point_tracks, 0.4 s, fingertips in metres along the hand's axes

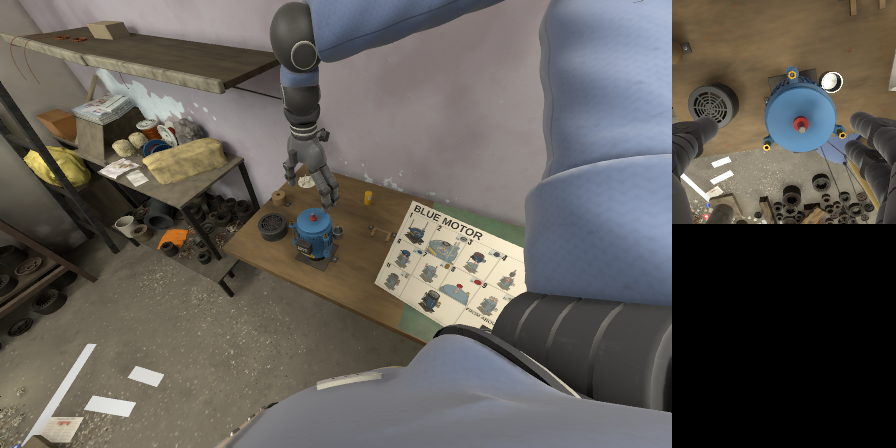R -75 -92 660, -2 64 77, 76 51 -40, 125, tips 0 -75 177, 15 73 178, -15 73 178. Base. Head -20 49. Camera 709, 0 -65 -76
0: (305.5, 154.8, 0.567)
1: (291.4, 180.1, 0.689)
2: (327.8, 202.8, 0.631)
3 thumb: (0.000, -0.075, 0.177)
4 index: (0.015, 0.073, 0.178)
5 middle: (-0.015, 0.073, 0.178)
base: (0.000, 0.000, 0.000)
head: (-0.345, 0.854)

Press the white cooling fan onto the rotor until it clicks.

0: (303.1, 147.4, 0.656)
1: (294.8, 171.4, 0.776)
2: (318.9, 189.7, 0.720)
3 thumb: (0.000, -0.064, 0.177)
4 index: (0.015, 0.060, 0.178)
5 middle: (-0.015, 0.060, 0.178)
head: (-0.343, 0.853)
